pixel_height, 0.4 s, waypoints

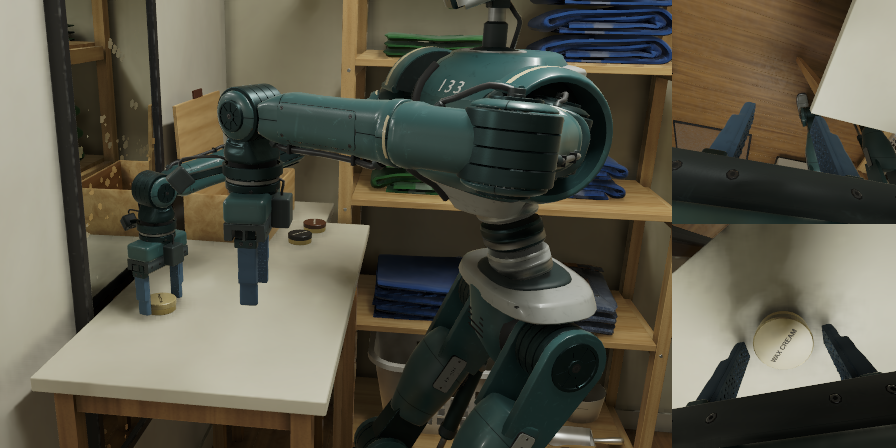R -310 521 1177, 0 100 1, 44 -1 90, 78. L -92 325 787, 0 100 1, 8 -1 100, 60. Base. Camera 542, 1 30 95, 100 -2 0

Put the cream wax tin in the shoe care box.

R160300018500500500500 B500500500
